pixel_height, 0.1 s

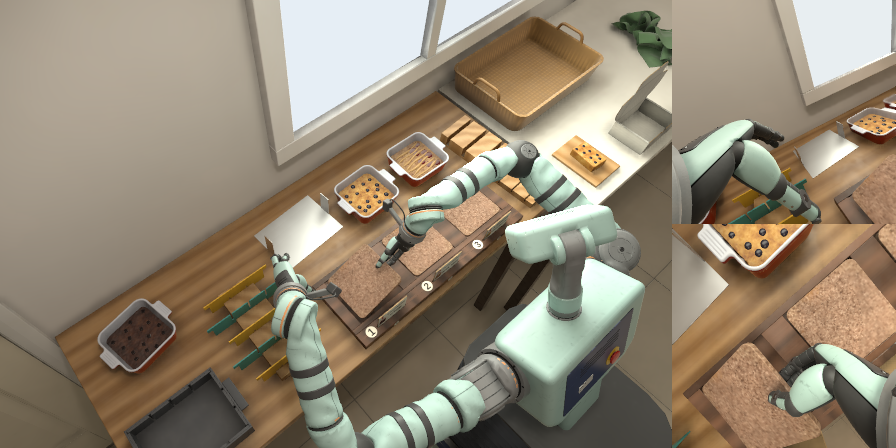R 108 1145 604, -67 51 -53, 35 86 38, 3, tips 12 29 104, 17 46 103, 4 44 105. L -82 984 496, 25 88 41, 63 17 -75, 81, tips 13 10 103, 18 -89 104, 3 -89 105. Base. Camera 1217, 0 85 53, 100 0 0

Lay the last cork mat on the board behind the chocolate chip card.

R379265067504498508497t499516494i500494497m500493497 L297274233500500500500 B500500500
